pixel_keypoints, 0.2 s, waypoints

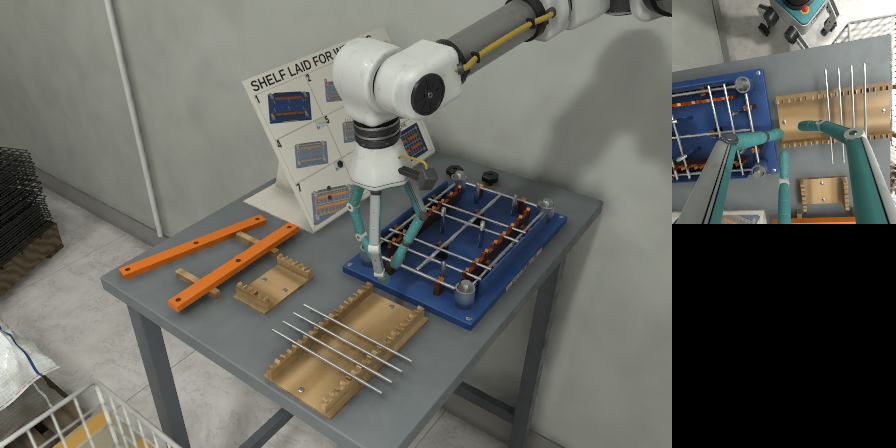R 79 57 908, 12 82 56, -97 23 -12, 33, tips 0 -7 200, 27 15 200, -27 16 199. Base. Camera 640, -3 -84 -55

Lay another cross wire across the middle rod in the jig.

R526486462542580474516601455t500499500i500500500m500500500 B500500500
